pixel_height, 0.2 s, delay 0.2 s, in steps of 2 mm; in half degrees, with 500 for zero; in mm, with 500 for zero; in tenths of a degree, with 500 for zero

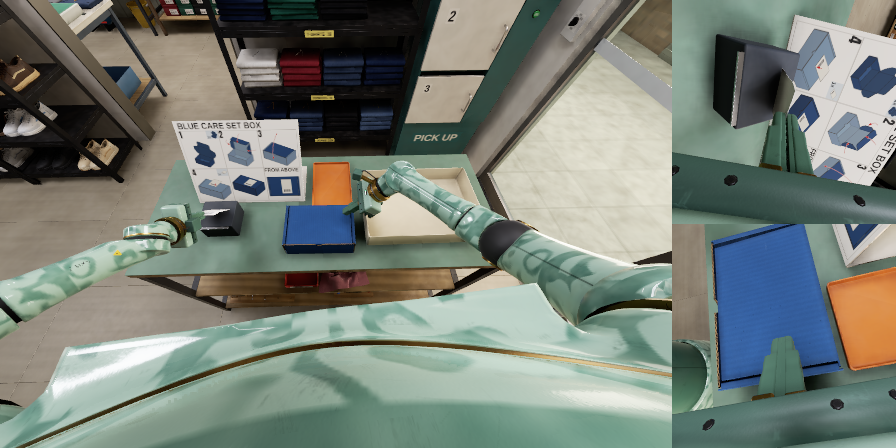R 37 617 400, -64 77 -1, -3 -1 100, 0. L -417 583 361, -4 68 73, -3 -74 68, 0. Base. Camera 1546, 0 87 49, 100 0 0

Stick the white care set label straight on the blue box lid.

R346210464 L220210494509503500499 B500500500
